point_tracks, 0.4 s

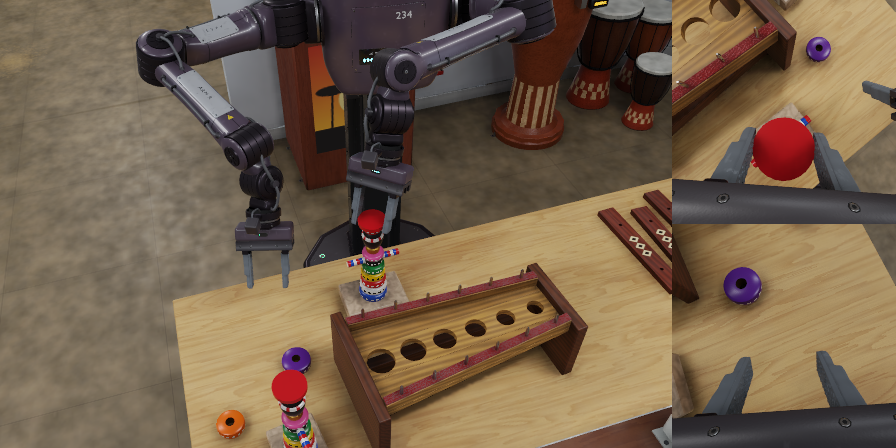R -138 116 1290, 3 96 29, -100 2 4, 60. L 67 -4 1198, -14 91 39, -89 -29 35, 52. Base. Camera 1085, -5 -71 -70
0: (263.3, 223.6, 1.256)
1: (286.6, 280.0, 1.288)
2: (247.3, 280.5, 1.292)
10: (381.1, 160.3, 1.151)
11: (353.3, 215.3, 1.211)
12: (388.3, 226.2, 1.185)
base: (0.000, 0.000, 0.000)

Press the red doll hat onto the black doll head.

10: (381.2, 164.1, 1.158)
11: (356.6, 219.5, 1.216)
12: (385.7, 228.6, 1.195)
